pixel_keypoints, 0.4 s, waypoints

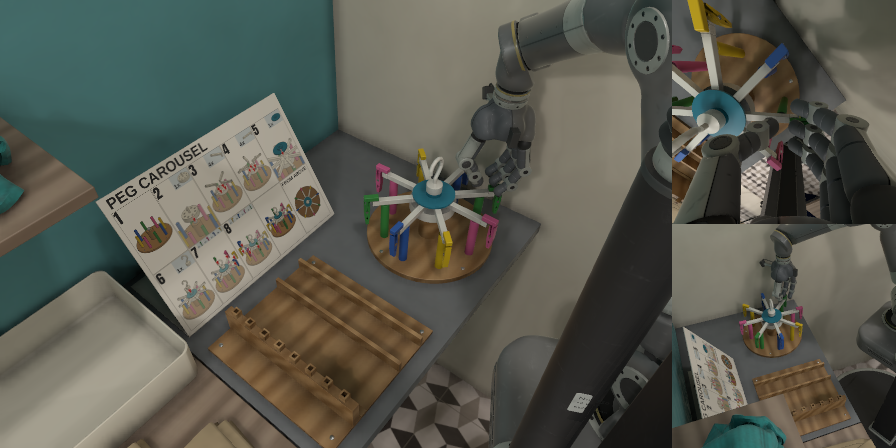R 301 -94 1063, -2 71 71, 100 -4 7, 12, tips 0 -19 176, 30 17 178, 0 16 178, -30 17 178. Base. Camera 847, -4 -70 -71

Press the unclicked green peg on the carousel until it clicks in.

R661365510637438509655437509t500500500i500500500m500502501r500500500 B500500500
